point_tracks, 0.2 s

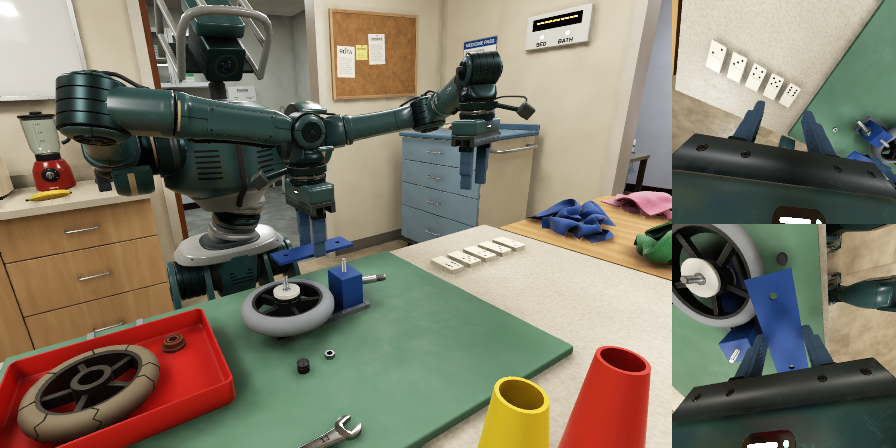R -44 40 695, 4 95 32, -50 -25 83, 49. L 279 -88 752, 5 95 31, -70 25 -66, 53. Base. Camera 360, -5 -95 -31
0: (306.8, 181.2, 0.657)
1: (319.9, 249.9, 0.666)
2: (303.3, 238.8, 0.723)
10: (476.2, 118.0, 0.715)
11: (464.0, 182.7, 0.728)
12: (480.4, 176.4, 0.776)
base: (0.000, 0.000, 0.000)

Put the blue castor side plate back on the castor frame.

0: (306.7, 171.5, 0.609)
1: (319.3, 244.8, 0.623)
2: (304.2, 234.9, 0.672)
10: (476.2, 118.1, 0.715)
11: (464.1, 182.8, 0.727)
12: (480.5, 176.4, 0.775)
